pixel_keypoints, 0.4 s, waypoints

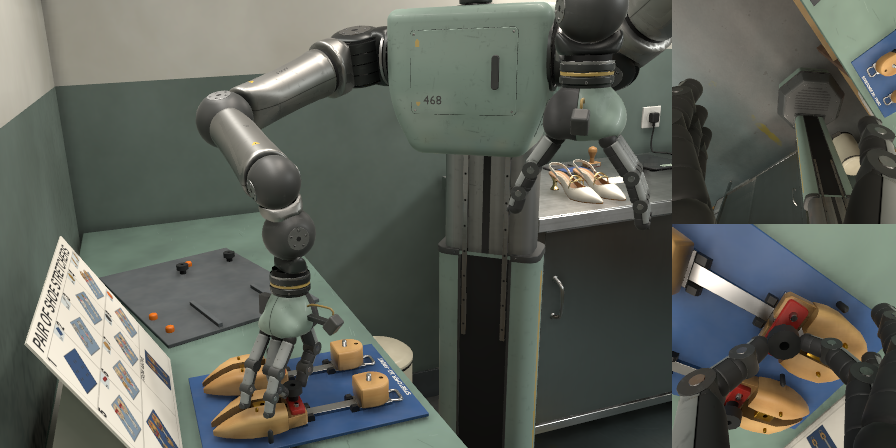R -66 240 992, 0 97 23, -59 19 -78, 24, tips 0 -21 144, 23 78 145, 0 20 146, -23 78 145. L 298 -22 808, 4 96 29, -89 -10 45, 126, tips 0 76 145, 23 -74 147, 0 -74 147, -23 -74 147. Base. Camera 1429, -4 -96 -29

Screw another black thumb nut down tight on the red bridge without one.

R452623501459724506452746494t500499500i500500500m500501501r500501500 L746326501679465500804480500 B500500500
